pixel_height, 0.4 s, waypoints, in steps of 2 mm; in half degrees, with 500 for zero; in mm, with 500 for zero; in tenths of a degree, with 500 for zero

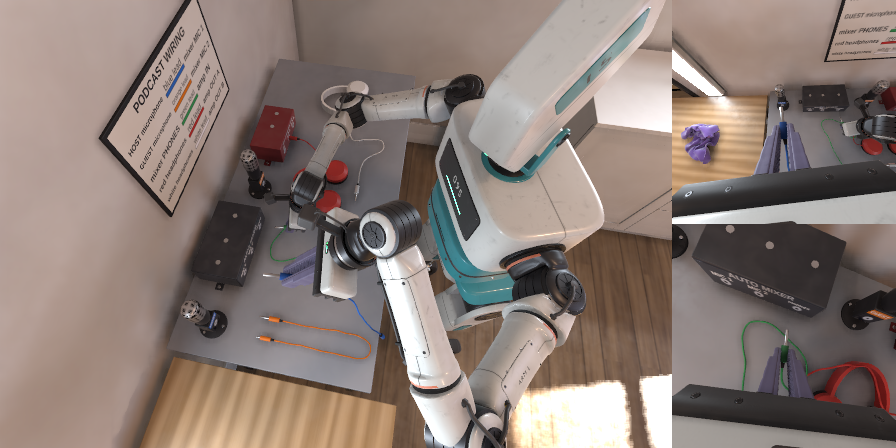R -154 990 493, -29 95 6, 0 -6 100, 12. L -88 618 208, -58 81 3, 6 0 100, 13. Base. Camera 1854, -1 89 45, 100 1 0

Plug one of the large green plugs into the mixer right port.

R280227421494521505488 L290275618500500500487 B500500500
